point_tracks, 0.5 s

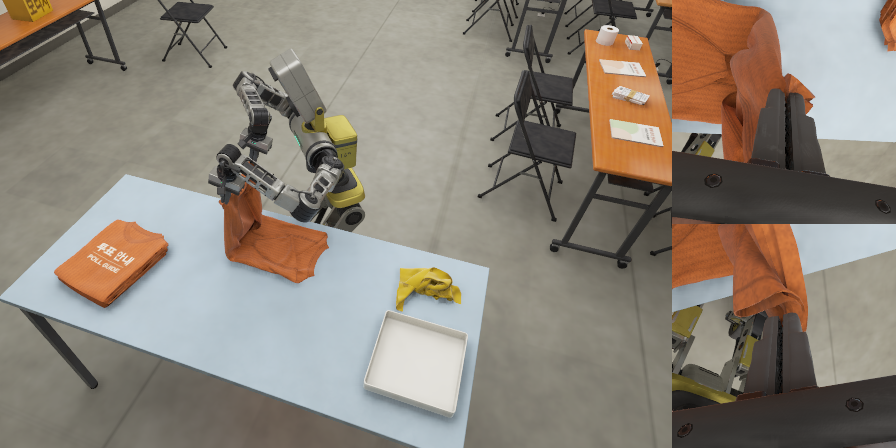R -317 -246 1753, -24 62 75, -92 -39 3, 2. L -388 -85 1599, -24 62 75, -92 -38 2, 2. Base. Camera 1430, 1 -69 -72
0: (255.8, 135.1, 1.663)
1: (255.0, 160.0, 1.753)
2: (249.8, 157.8, 1.753)
10: (226.3, 174.8, 1.509)
11: (221.3, 197.5, 1.599)
12: (227.1, 199.9, 1.598)
base: (0.000, 0.000, 0.000)

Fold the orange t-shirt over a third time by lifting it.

0: (252.8, 132.4, 1.674)
1: (252.1, 157.0, 1.765)
2: (247.5, 154.8, 1.766)
10: (218.9, 170.3, 1.523)
11: (214.8, 192.6, 1.615)
12: (219.8, 195.1, 1.614)
base: (0.000, 0.000, 0.076)
